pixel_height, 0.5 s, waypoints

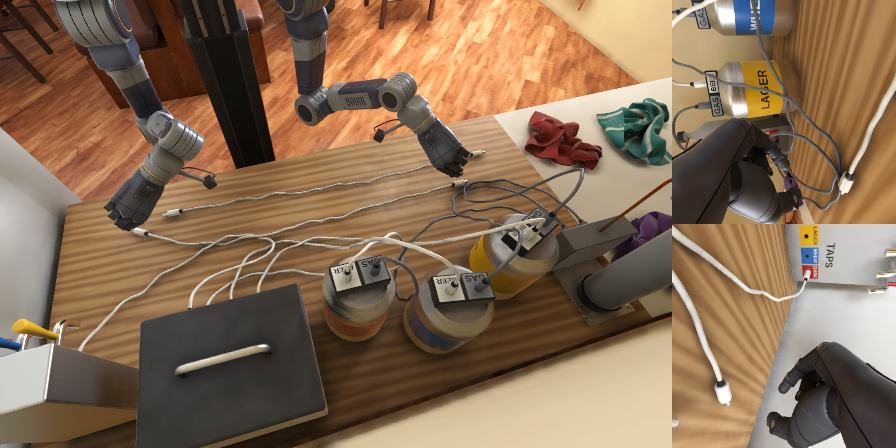R -479 646 411, -77 63 8, -9 1 -100, 12, tips 15 27 124, 15 66 125, 6 43 74, -10 40 66, -21 39 59. L 303 635 556, 75 65 12, -14 -1 99, 12, tips 16 -28 124, 15 -65 125, 6 -44 74, -10 -40 66, -22 -39 59. Base. Camera 736, 0 85 52, 100 0 0

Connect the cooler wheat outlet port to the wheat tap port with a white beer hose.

R132220064495516495499t500500500i500499500m500500499r500500500l500500499 L463170063496484503501t501499500i500500500m500500500r500500500l500500500 B500500500
